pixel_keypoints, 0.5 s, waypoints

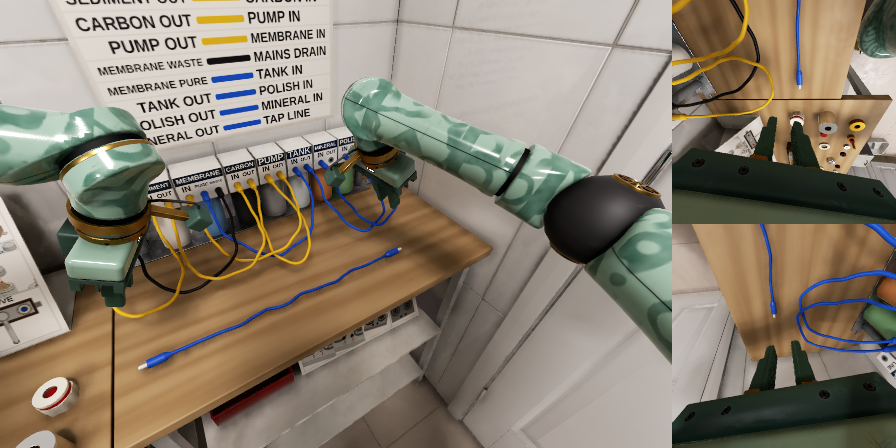R 103 -51 566, 27 51 82, -65 -53 55, 21. L -291 87 388, -38 71 59, 19 68 -71, 21. Base. Head -5 39. Camera 491, 0 -78 -63

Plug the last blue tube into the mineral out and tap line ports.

R535472681556529634544513638 L315590737313691666311659652 E499501
